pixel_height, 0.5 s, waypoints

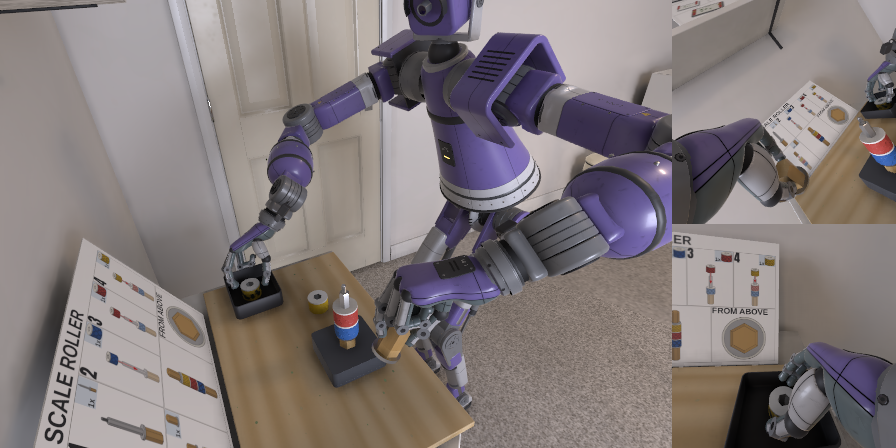R -237 550 684, 2 88 -47, -100 0 -5, 54, tips 15 12 124, 24 81 125, 6 82 125, -10 40 65. L 54 376 346, -41 91 -8, 91 41 1, 12, tips 15 -28 124, 15 -66 125, 7 -45 63, -10 -43 55. Base. Camera 607, -3 51 86, 100 7 0

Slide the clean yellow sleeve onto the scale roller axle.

R267263111501484500507t500495500i500506500m500505500r500500501 L396332232500500500488t501486496i501513496m500500500r500500500 B500500500
